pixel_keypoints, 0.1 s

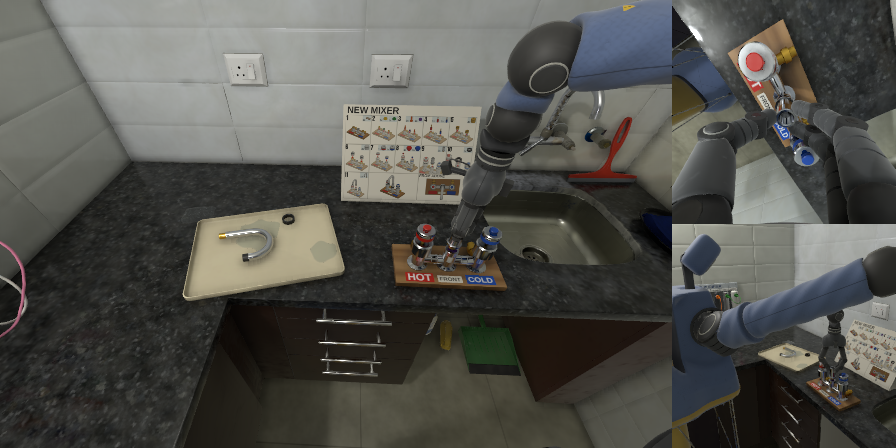R 287 11 660, -1 70 71, 55 -59 59, 16, tips 0 -20 176, 15 19 178, -15 17 178. Base. Head -6 44. Camera 619, 0 -72 -70

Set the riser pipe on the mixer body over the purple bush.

R641449508621514514623506501t500513495i500489496m500489496 B500500500 E501500
